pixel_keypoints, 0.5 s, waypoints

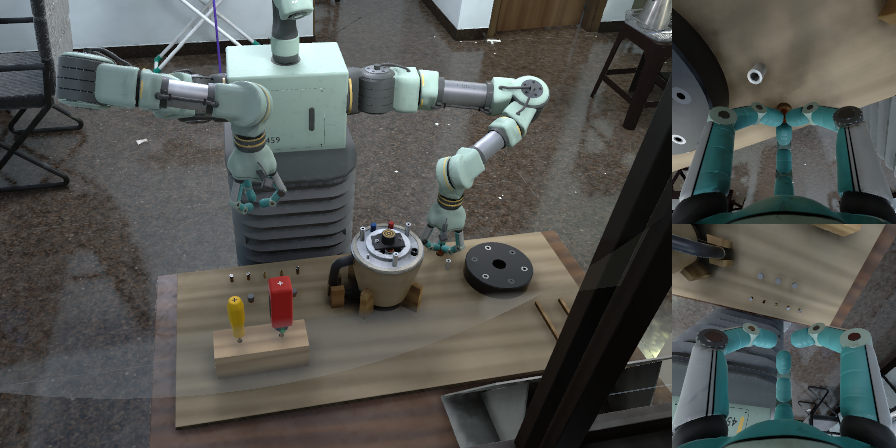R -169 -38 1226, -3 76 65, -100 -7 4, 19, tips 0 -17 132, 16 8 132, -16 9 133. L 268 63 1503, -2 76 65, -96 16 -22, 4, tips 0 11 132, 9 -5 132, -8 -5 133. Base. Camera 1046, 3 -76 -65

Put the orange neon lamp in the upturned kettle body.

R415400500426472500410470500t500500500i500500500m500500500 L612460480602518481608516480t500494497i491505494m509505493 B500500500
